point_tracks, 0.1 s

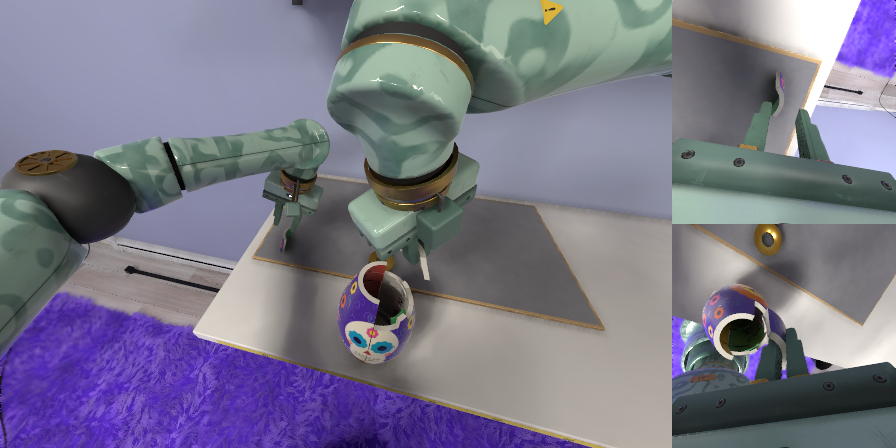R 100 34 296, 30 57 77, 83 -55 9, 7. L -116 -3 547, -32 63 70, -93 -36 -9, 30. Base. Camera 463, 0 -72 -70
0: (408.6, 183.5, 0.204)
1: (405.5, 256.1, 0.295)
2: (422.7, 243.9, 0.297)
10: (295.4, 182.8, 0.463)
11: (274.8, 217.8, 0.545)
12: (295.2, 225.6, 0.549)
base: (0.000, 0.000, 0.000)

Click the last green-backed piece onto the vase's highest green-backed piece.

0: (407.9, 187.3, 0.207)
1: (407.1, 256.5, 0.298)
2: (419.8, 247.8, 0.299)
10: (295.3, 184.4, 0.466)
11: (275.0, 219.1, 0.548)
12: (295.3, 226.7, 0.553)
base: (0.000, 0.000, 0.001)
